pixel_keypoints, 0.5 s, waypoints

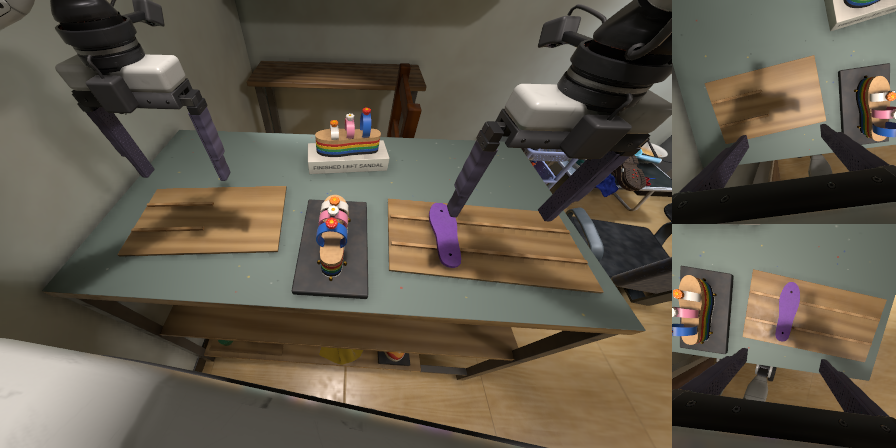R 249 -23 366, 0 62 79, 100 5 -3, 128. L -263 -94 423, 0 62 78, 100 5 -4, 128. Base. Head 10 52. Camera 468, 0 -62 -78

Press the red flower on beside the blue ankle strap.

L304311499389419500306414499 E500500
